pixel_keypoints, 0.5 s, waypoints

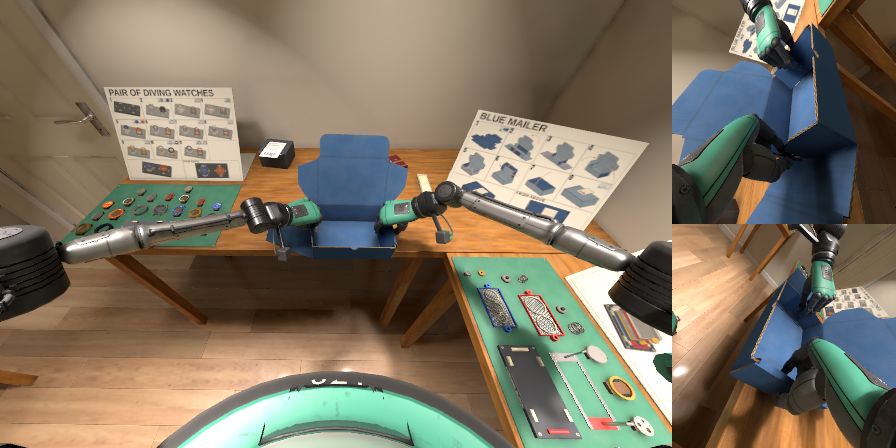R 149 27 682, -7 49 87, -99 -14 -1, 15, tips 12 24 125, 16 60 123, 6 48 62, -10 43 57, -22 42 52. L -75 6 690, 0 29 96, -90 43 -12, 0, tips 14 -41 124, 17 -52 124, 6 -45 63, -10 -43 56, -22 -42 51. Base. Head 0 48. Camera 1450, 0 -66 -75

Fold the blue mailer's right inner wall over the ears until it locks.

R548482502550513497542513504t503508498i500504501m500496512r500498509l501497508 L470482503472503502478499503t516470484i505523488m500500500r500500500l500500500 B500500500
